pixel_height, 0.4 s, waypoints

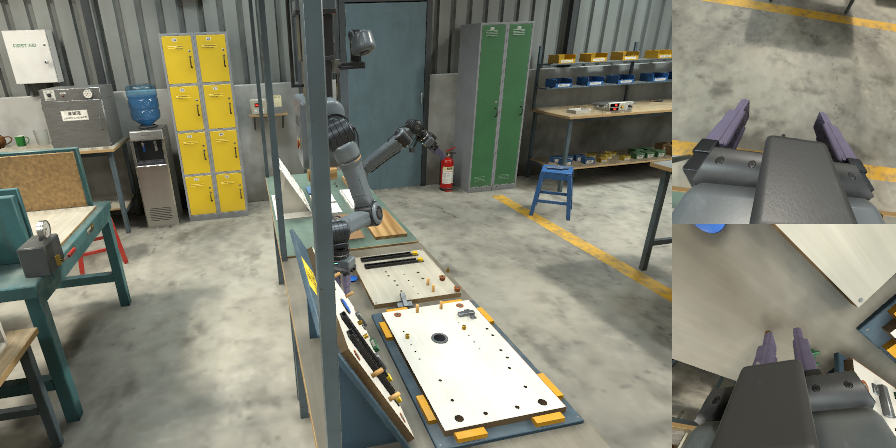R -8 773 1325, 4 100 -3, 85 -5 -53, 27. L 507 533 2239, 67 72 18, 18 7 -98, 94. Base. Camera 821, -1 37 93, 100 4 0

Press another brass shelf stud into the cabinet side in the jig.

R334288042504487505500 L438153287 B500500500
